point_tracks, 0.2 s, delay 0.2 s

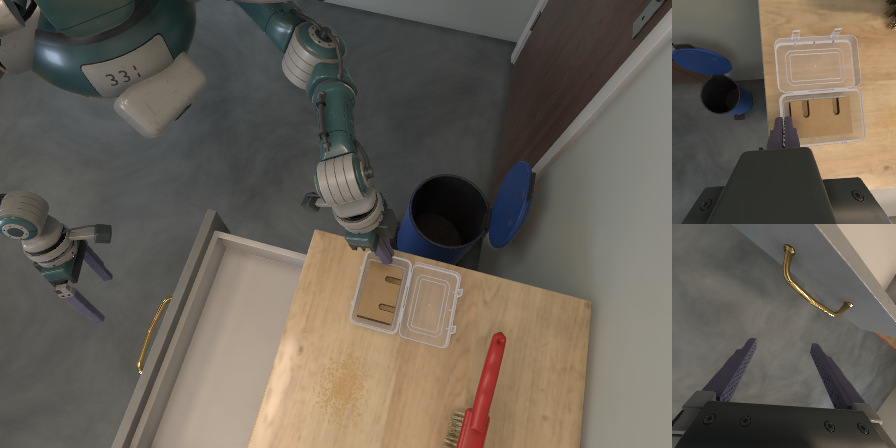R -436 132 845, 11 63 77, 15 75 -64, 80. L 86 52 769, 34 47 81, -26 88 -40, 1. Camera 1643, 0 -35 -94
0: (63.3, 257.0, 0.753)
1: (104.8, 272.1, 0.877)
2: (95.1, 318.1, 0.813)
10: (365.3, 219.6, 0.671)
11: (384.4, 259.4, 0.764)
12: (387.2, 248.1, 0.773)

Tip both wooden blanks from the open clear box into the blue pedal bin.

0: (63.3, 257.1, 0.753)
1: (104.9, 272.2, 0.877)
2: (95.2, 318.2, 0.812)
10: (378.1, 191.8, 0.651)
11: (396.9, 236.1, 0.743)
12: (400.0, 225.4, 0.751)
